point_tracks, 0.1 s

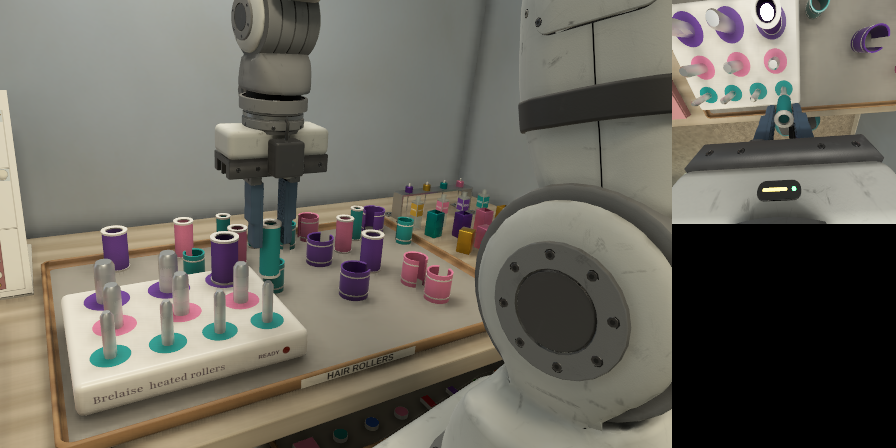R -74 10 571, -7 93 36, 86 -12 49, 24. Camera 376, 7 -93 -35
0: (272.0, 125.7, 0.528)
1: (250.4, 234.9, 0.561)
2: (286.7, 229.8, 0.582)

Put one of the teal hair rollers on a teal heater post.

0: (270.6, 139.1, 0.534)
1: (251.9, 246.2, 0.567)
2: (283.0, 241.5, 0.586)
